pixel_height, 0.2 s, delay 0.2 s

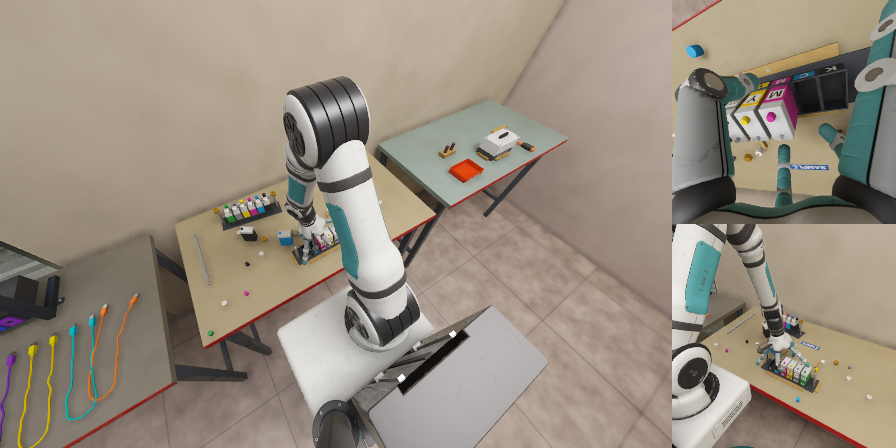R -72 781 485, 17 98 12, -75 5 66, 94, tips 0 -55 146, 113 -37 129, 32 44 147, -32 45 147, -112 -36 129. Base. Camera 861, 0 82 58, 100 0 0

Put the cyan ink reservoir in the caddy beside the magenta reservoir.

R316232112500509502501t500500500i499500500m500500500r500501500l500500500 B500500500
